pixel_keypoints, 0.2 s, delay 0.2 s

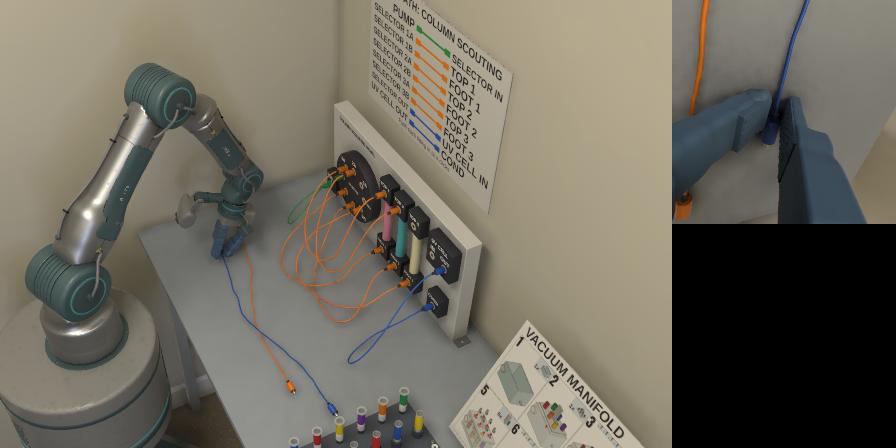R -298 71 2025, -32 77 56, -88 -1 -48, 14. Base. Camera 1451, 0 -73 -69

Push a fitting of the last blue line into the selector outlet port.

R394488501386541500377541502 B500500500
